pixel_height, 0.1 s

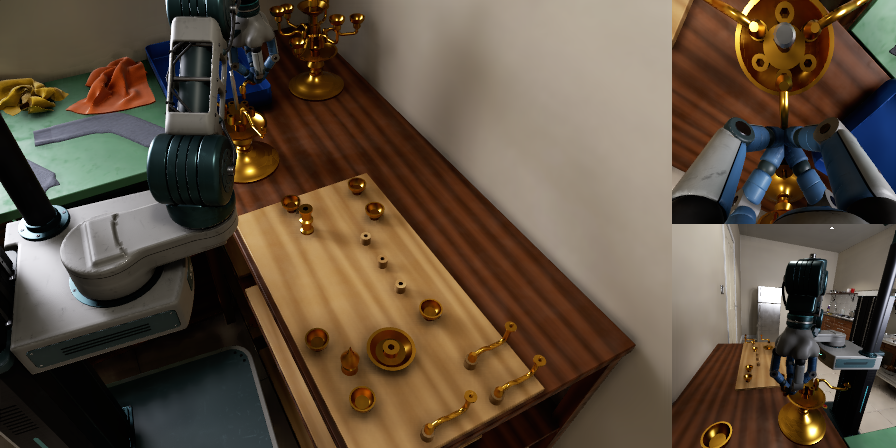R -197 653 1128, 2 100 3, -34 -2 94, 1, tips 0 -10 155, 10 0 155, 0 10 155, -10 0 155. Base. Camera 853, -1 72 69, 100 1 0

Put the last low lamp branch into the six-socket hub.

R256075199500500500499t500524483i463500469m500464469r536500469 B500500500
